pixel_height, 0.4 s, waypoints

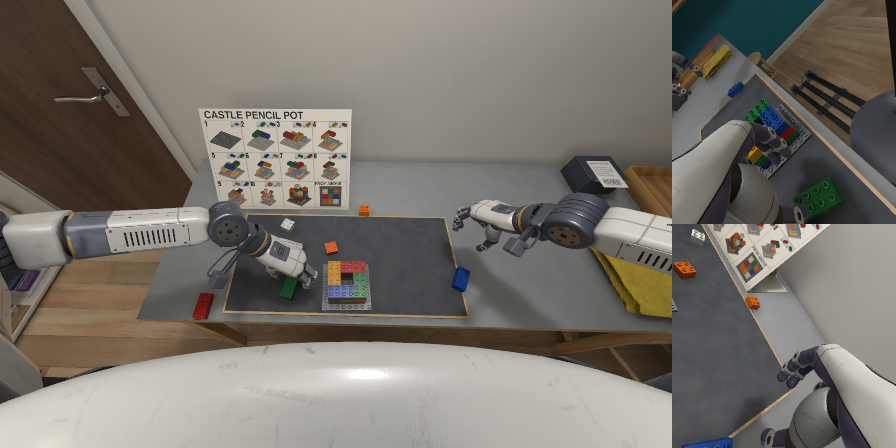R 329 555 314, 0 100 0, -51 0 86, 55, tips 14 12 125, 24 81 126, 6 82 125, -10 40 66, -22 39 59. L -107 609 224, 0 100 0, -98 0 22, 54, tips 15 -12 124, 24 -81 126, 6 -81 125, -10 -40 66, -22 -39 59. Base. Head -1 58. Camera 697, 0 85 53, 100 0 0

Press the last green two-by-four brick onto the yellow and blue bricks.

R469235142500500500501t500500500i500500500m499500500r500500499l500500500 L286280066500505500499t500500500i500500500m500500500r500500500l500500500 B500500500
